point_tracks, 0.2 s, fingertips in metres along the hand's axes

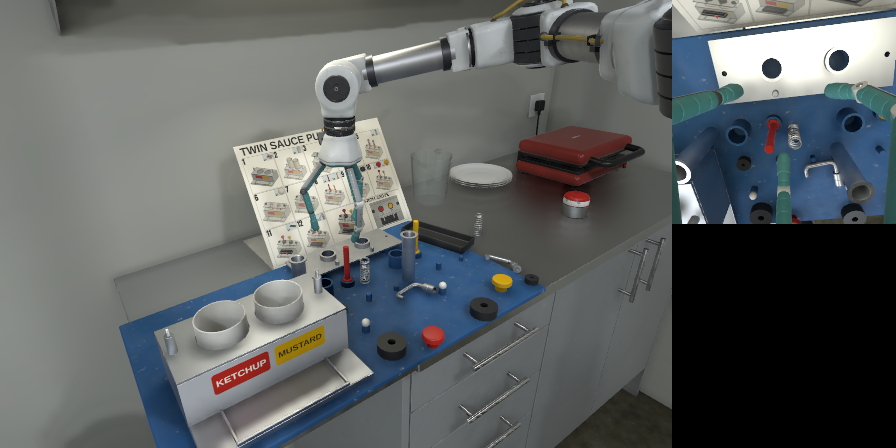R 12 4 920, 3 88 48, 100 0 -6, 96, tips 0 -55 200, 47 27 200, -47 27 199. Base. Camera 525, -6 -90 -43
0: (339.6, 172.0, 0.863)
1: (313.7, 224.7, 0.924)
2: (368.3, 225.0, 0.917)
3 thumb: (0.000, -0.055, 0.200)
4 index: (0.047, 0.027, 0.200)
5 middle: (-0.047, 0.027, 0.199)
base: (0.000, 0.000, 0.000)

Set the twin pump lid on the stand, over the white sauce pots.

0: (349.1, 186.8, 0.906)
1: (323.2, 237.2, 0.962)
2: (375.3, 235.2, 0.965)
3 thumb: (0.000, -0.054, 0.199)
4 index: (0.048, 0.027, 0.199)
